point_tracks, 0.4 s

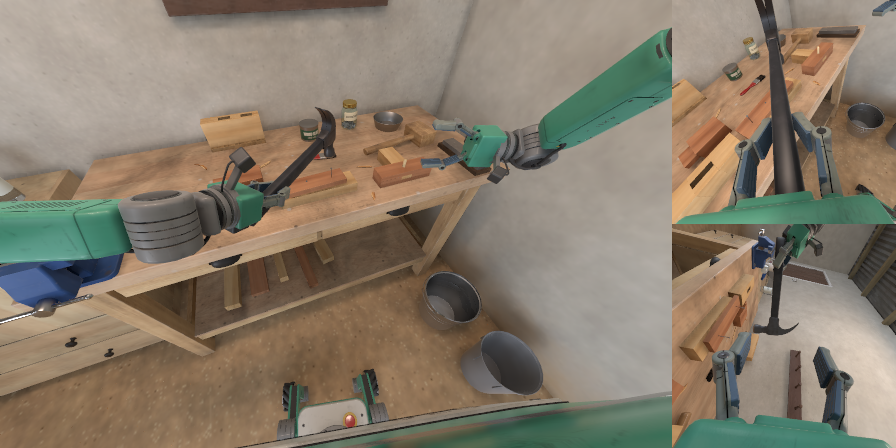R 207 -170 487, -100 -3 3, 0 -66 -75, 76. L -119 -69 459, 42 -32 85, 88 39 -28, 22. Base. Camera 987, 0 -65 -76
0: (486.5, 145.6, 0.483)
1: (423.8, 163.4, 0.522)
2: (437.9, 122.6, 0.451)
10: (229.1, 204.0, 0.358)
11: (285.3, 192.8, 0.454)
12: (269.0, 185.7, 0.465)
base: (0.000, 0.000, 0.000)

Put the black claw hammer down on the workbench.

0: (454.3, 152.7, 0.487)
1: (394.9, 165.6, 0.523)
2: (402.7, 133.2, 0.463)
10: (217.5, 192.0, 0.344)
11: (281.1, 188.7, 0.435)
12: (274.5, 184.0, 0.443)
